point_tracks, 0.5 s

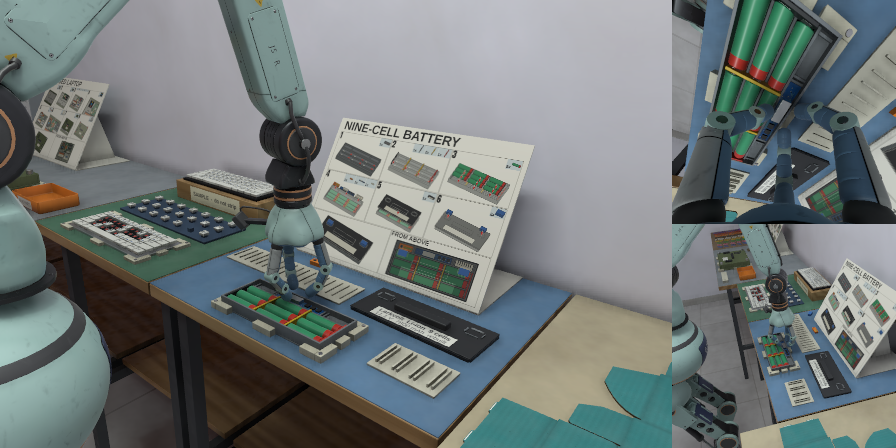R -65 106 885, 1 93 36, 66 -28 70, 28, tips 0 -22 146, 19 11 147, -19 11 146. Base. Camera 442, 2 -94 -34
0: (292.9, 219.4, 0.842)
1: (285.5, 292.0, 0.868)
2: (305.9, 281.6, 0.902)
3: (0.000, -0.022, 0.146)
4: (0.019, 0.011, 0.147)
5: (-0.019, 0.011, 0.146)
base: (0.000, 0.000, 0.000)

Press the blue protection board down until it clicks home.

0: (292.9, 217.6, 0.841)
1: (285.8, 290.2, 0.868)
2: (305.5, 280.2, 0.900)
3: (0.000, -0.020, 0.146)
4: (0.017, 0.010, 0.146)
5: (-0.017, 0.010, 0.146)
